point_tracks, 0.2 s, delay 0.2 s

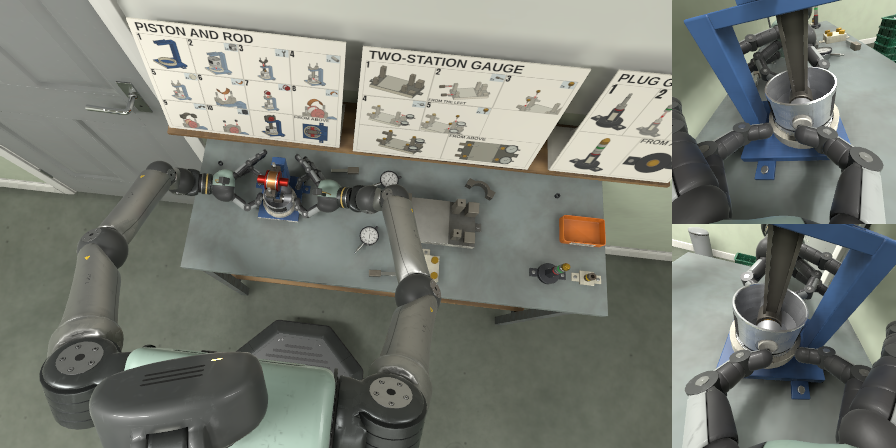R -118 -89 1329, -90 -10 43, 10 -99 -3, 22, tips 0 -21 129, 23 102 129, 0 19 131, -23 102 129. L -208 -101 1332, 96 7 25, -7 100 -2, 21, tips 0 20 128, 23 -103 129, 0 -19 131, -23 -102 130. Base. Camera 1307, 0 -27 -96
0: (331.4, 195.5, 1.278)
1: (293.7, 199.6, 1.330)
2: (295.1, 185.2, 1.329)
3: (0.000, -0.021, 0.129)
4: (0.023, 0.102, 0.129)
5: (0.000, 0.019, 0.131)
6: (-0.023, 0.102, 0.129)
10: (220.8, 184.3, 1.301)
11: (262.8, 195.3, 1.331)
12: (263.9, 181.2, 1.332)
13: (0.000, 0.020, 0.128)
14: (0.023, -0.103, 0.129)
15: (0.000, -0.019, 0.131)
16: (-0.023, -0.102, 0.130)
base: (0.000, 0.000, 0.000)

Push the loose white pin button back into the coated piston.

0: (329.0, 195.4, 1.278)
1: (291.4, 199.6, 1.330)
2: (292.8, 185.1, 1.329)
5: (0.000, 0.018, 0.130)
10: (223.1, 184.7, 1.301)
11: (265.0, 195.9, 1.331)
12: (266.1, 181.5, 1.332)
13: (0.000, 0.021, 0.129)
14: (0.023, -0.102, 0.129)
16: (-0.023, -0.103, 0.129)
